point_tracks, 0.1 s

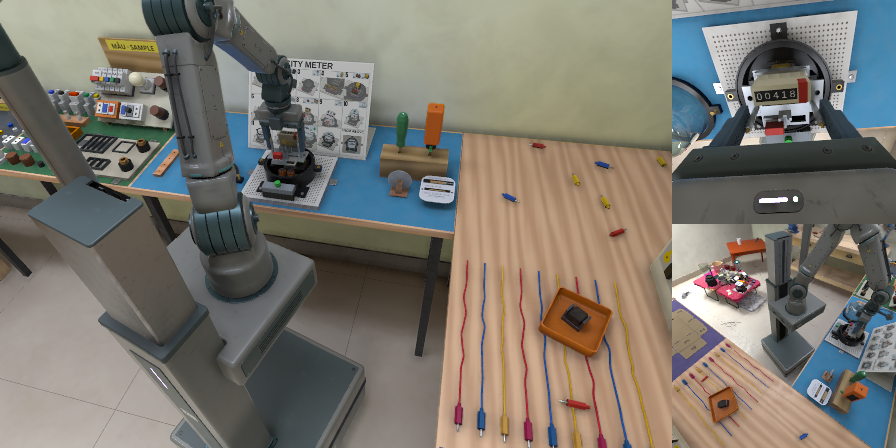R -141 -223 1203, 6 69 72, 97 14 -22, 87. Base. Camera 824, -6 -69 -72
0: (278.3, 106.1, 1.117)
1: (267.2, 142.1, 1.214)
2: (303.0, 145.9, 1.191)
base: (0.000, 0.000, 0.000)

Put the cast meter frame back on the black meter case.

0: (278.7, 109.0, 1.123)
1: (268.7, 144.7, 1.220)
2: (302.3, 148.3, 1.198)
